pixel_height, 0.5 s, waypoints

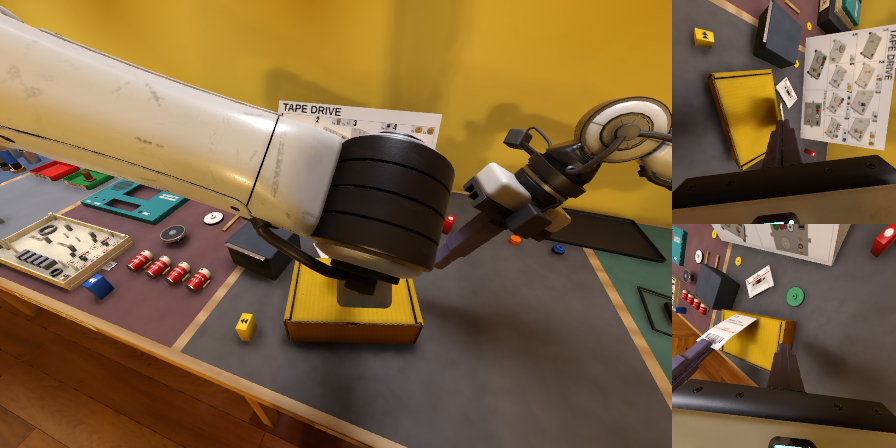R 177 327 290, -47 88 8, 88 47 -2, 0. L 30 278 272, 3 76 64, 3 -64 76, 0. Base. Camera 459, 0 65 76, 100 0 0

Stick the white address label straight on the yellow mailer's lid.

R439258132 L354258161500500500499 B500500500
